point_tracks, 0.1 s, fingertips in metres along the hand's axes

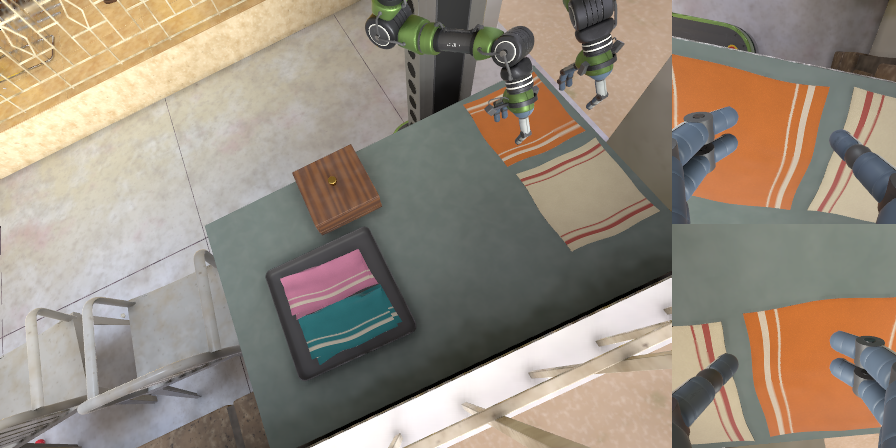R 478 -265 1070, 21 38 90, -34 -84 43, 72, tips 0 -45 146, 12 44 147, -12 44 146. L 663 -356 1065, 20 38 90, 47 77 -43, 72, tips 0 45 146, 12 -44 147, -12 -44 147. Base. Camera 1081, -20 -38 -90
0: (518.4, 97.2, 0.962)
1: (518.0, 138.8, 1.050)
2: (500.1, 114.4, 1.090)
3 thumb: (0.000, -0.045, 0.146)
4 index: (0.012, 0.044, 0.147)
5 middle: (-0.012, 0.044, 0.146)
10: (594.8, 59.5, 0.957)
11: (590.0, 103.5, 1.046)
12: (565.2, 82.5, 1.085)
13 thumb: (0.000, 0.045, 0.146)
14 index: (0.012, -0.044, 0.147)
15 middle: (-0.012, -0.044, 0.147)
base: (0.000, 0.000, 0.000)

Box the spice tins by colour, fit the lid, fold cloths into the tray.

0: (517.3, 97.6, 0.963)
1: (517.0, 139.0, 1.052)
2: (499.2, 114.7, 1.091)
3 thumb: (0.000, -0.044, 0.146)
5 middle: (-0.012, 0.043, 0.146)
10: (593.6, 59.9, 0.959)
11: (589.0, 103.8, 1.047)
12: (564.2, 82.8, 1.087)
13 thumb: (0.000, 0.044, 0.146)
base: (0.000, -0.001, 0.000)
